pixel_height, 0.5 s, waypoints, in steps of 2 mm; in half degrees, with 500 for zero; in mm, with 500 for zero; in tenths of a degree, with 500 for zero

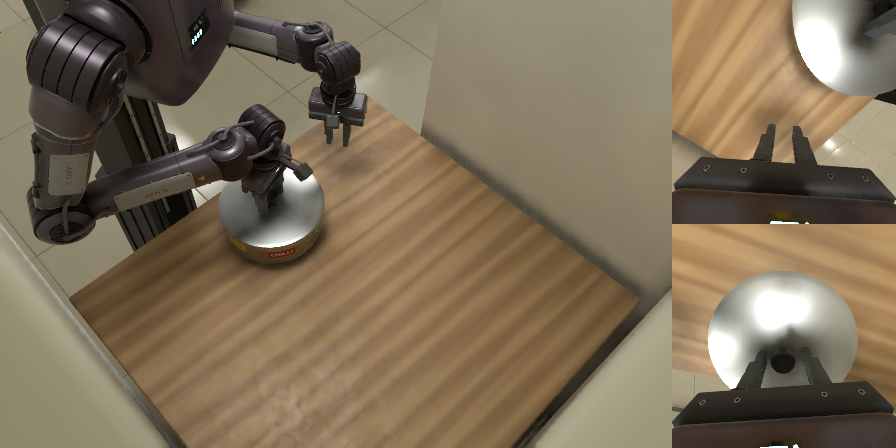R -132 1058 759, -1 100 0, -45 0 -89, 50. L 4 1038 900, 0 100 0, -98 0 20, 24. Base. Camera 2016, 0 84 55, 100 0 0

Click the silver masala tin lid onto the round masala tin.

R271192501500501500499 L337137489500500499500 B499499500
